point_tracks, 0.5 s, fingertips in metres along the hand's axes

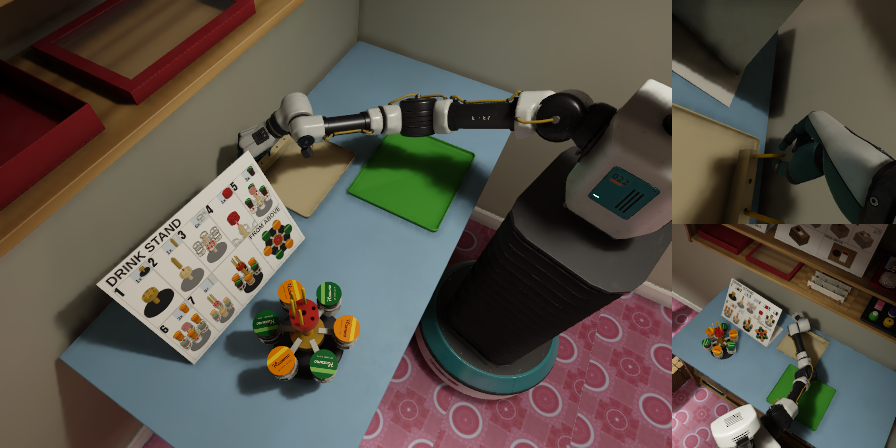R -244 -188 1119, -36 19 91, -79 45 -41, 7, tips 15 31 125, 16 62 125, 7 44 74, -9 40 66, -22 39 59. Base. Camera 1745, 0 -54 -84
0: (257.7, 141.6, 1.009)
1: (254.4, 155.9, 1.125)
2: (246.2, 159.5, 1.114)
3 thumb: (0.015, 0.031, 0.125)
4 index: (0.016, 0.062, 0.125)
5 middle: (0.007, 0.044, 0.074)
6 ring: (-0.009, 0.040, 0.066)
7 little: (-0.022, 0.039, 0.059)
base: (0.000, 0.000, 0.000)

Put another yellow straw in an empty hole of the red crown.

0: (257.7, 141.6, 1.009)
1: (253.4, 156.3, 1.123)
2: (247.3, 159.0, 1.115)
3 thumb: (0.015, 0.041, 0.125)
4 index: (0.017, 0.054, 0.125)
6 ring: (-0.009, 0.041, 0.065)
